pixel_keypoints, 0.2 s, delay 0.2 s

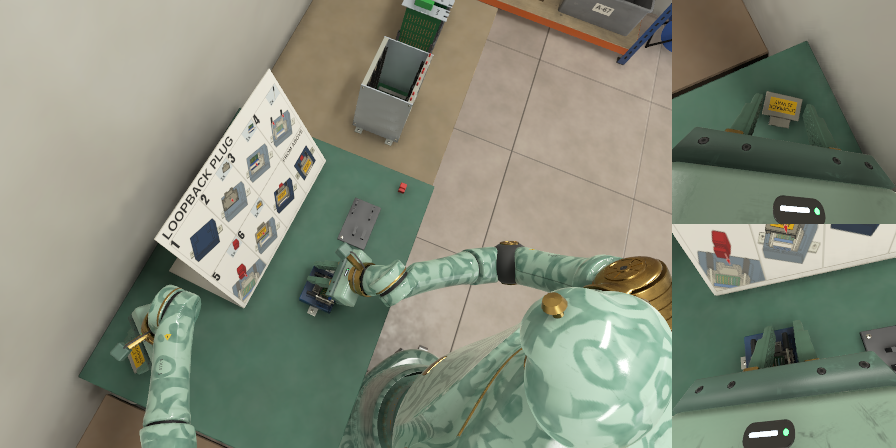R -42 108 1068, -73 -3 68, 38 -85 37, 26. L -404 263 975, -58 53 62, -48 -83 26, 57. Base. Camera 1075, 9 -37 -93

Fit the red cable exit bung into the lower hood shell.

R528569485483570489493543489 L322657500296668499308715501 B500500500
